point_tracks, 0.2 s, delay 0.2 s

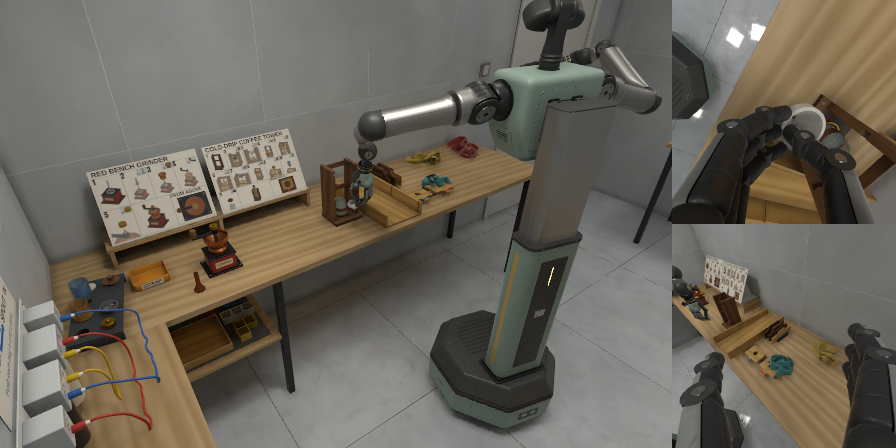R 862 -672 1872, -90 20 39, 22 -56 80, 126, tips 0 -75 145, 23 74 147, 0 74 147, -23 74 147. L 98 -97 1760, -11 81 57, -88 -35 32, 0, tips 0 8 145, 23 -2 145, 0 -9 146, -23 -2 145. Base. Camera 997, -3 -85 -52
0: (554.9, 65.4, 1.825)
1: (527.9, 79.2, 1.814)
2: (523.3, 70.2, 1.931)
3: (0.000, -0.075, 0.145)
4: (0.023, 0.074, 0.147)
5: (0.000, 0.074, 0.147)
6: (-0.023, 0.074, 0.147)
10: (362.3, 175.5, 1.691)
11: (356.0, 199.4, 1.763)
12: (360.3, 201.0, 1.757)
13: (0.000, 0.008, 0.145)
14: (0.023, -0.002, 0.145)
15: (0.000, -0.009, 0.146)
16: (-0.023, -0.002, 0.145)
base: (0.000, 0.000, 0.000)

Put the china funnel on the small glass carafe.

0: (554.9, 65.4, 1.825)
1: (527.9, 79.2, 1.814)
2: (523.3, 70.2, 1.930)
10: (361.9, 175.3, 1.728)
11: (356.2, 197.9, 1.806)
12: (359.8, 200.0, 1.796)
13: (0.000, 0.001, 0.142)
14: (0.023, 0.000, 0.144)
15: (0.000, 0.001, 0.142)
16: (-0.023, 0.000, 0.144)
